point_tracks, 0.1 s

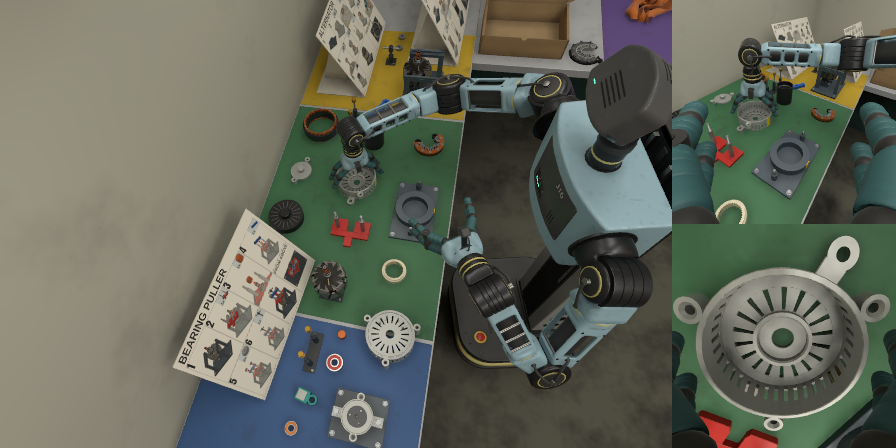R 67 -160 1390, 11 45 89, 95 -31 4, 112, tips 19 -80 123, 19 80 122, -19 80 123, -19 -80 122. L 240 -14 963, -27 -69 67, 93 -36 0, 112, tips 19 66 131, 19 -66 131, -19 -66 131, -19 66 131. Base. Camera 1198, -12 -46 -88
0: (352.5, 152.6, 1.283)
1: (336.3, 180.5, 1.387)
2: (374.2, 168.2, 1.392)
3: (0.019, -0.080, 0.123)
4: (0.019, 0.080, 0.122)
5: (-0.019, 0.080, 0.123)
6: (-0.019, -0.080, 0.122)
10: (465.6, 256.2, 0.882)
11: (467.6, 206.7, 0.963)
12: (413.6, 227.4, 0.963)
13: (0.019, 0.066, 0.131)
14: (0.019, -0.066, 0.131)
15: (-0.019, -0.066, 0.131)
16: (-0.019, 0.066, 0.131)
base: (0.000, 0.000, 0.000)

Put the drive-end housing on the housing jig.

0: (352.5, 152.6, 1.283)
1: (336.2, 180.5, 1.387)
2: (374.2, 168.2, 1.392)
3: (0.019, -0.067, 0.130)
4: (0.019, 0.068, 0.130)
5: (-0.019, 0.066, 0.131)
6: (-0.019, -0.068, 0.130)
10: (465.4, 256.2, 0.882)
11: (467.5, 206.7, 0.963)
12: (413.5, 227.4, 0.963)
